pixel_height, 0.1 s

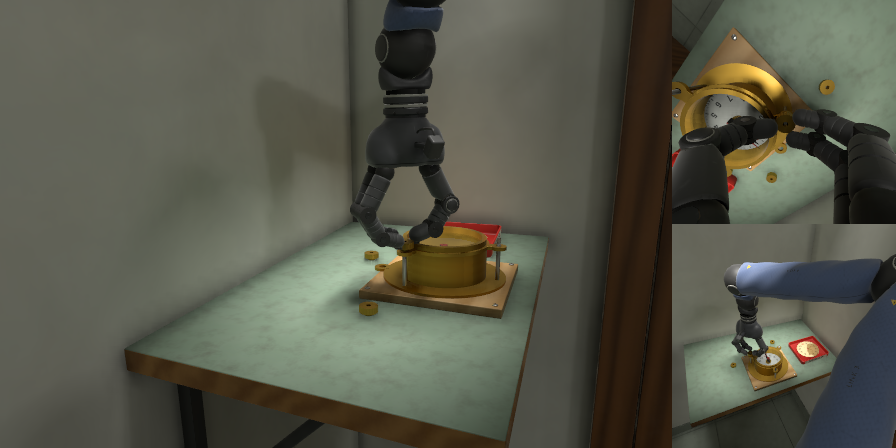R 93 197 692, 0 100 0, -96 0 -30, 13, tips 0 -19 158, 15 19 161, -15 14 161. Base. Camera 279, -1 23 97, 100 3 0

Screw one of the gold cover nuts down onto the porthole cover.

R405241083500551500487t500511494i500489494m500491494 B500500500
